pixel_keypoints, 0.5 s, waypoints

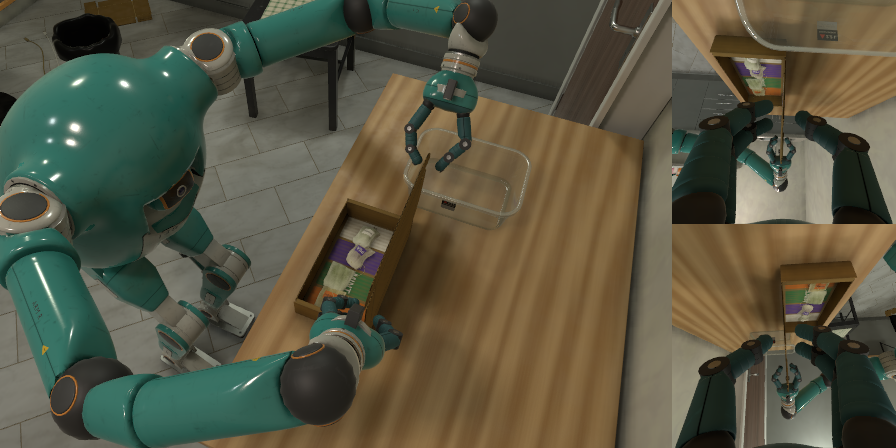R 39 130 705, 24 -9 97, -93 -32 20, 24, tips 0 -21 146, 12 20 147, -12 20 147. L 162 -112 873, -27 94 21, 92 32 -22, 24, tips 0 21 145, 12 -20 146, -12 -20 146. Base. Camera 818, 1 -58 -82

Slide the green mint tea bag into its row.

R511682562543638551519625548t500504500i500496500m500496500 L608331527596436514576427513t500496500i500504500m500504500 B500500500
